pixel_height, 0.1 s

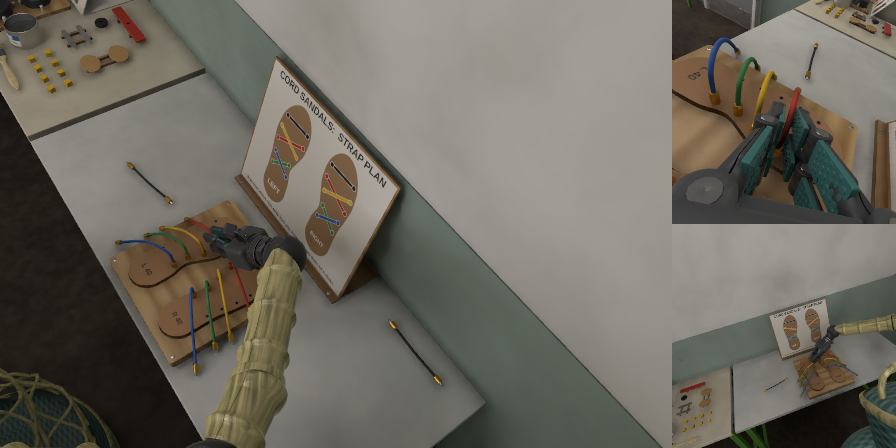R -173 1126 717, -67 55 49, 59 0 81, 10. Base. Camera 1206, 7 82 57, 100 -8 0

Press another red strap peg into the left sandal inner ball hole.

R216240074500500500490 B500500500
